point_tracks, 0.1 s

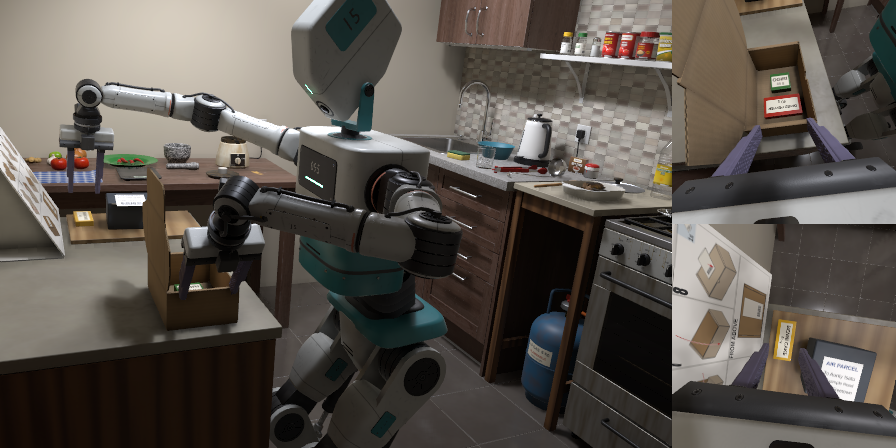R -675 -98 1652, -21 90 39, 89 1 45, 55. L -236 119 1143, -32 60 73, 90 -5 44, 84. Base. Camera 1385, 9 -96 -28
0: (85.3, 144.3, 1.605)
1: (67.9, 186.1, 1.636)
2: (98.0, 187.1, 1.669)
10: (220.0, 250.4, 1.055)
11: (235.0, 284.6, 1.166)
12: (179.7, 290.2, 1.120)
base: (0.000, 0.000, 0.000)

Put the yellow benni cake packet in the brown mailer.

0: (84.2, 146.9, 1.605)
1: (67.3, 188.8, 1.636)
2: (97.4, 189.5, 1.669)
10: (220.4, 254.2, 1.059)
11: (235.2, 289.2, 1.168)
12: (180.0, 294.6, 1.122)
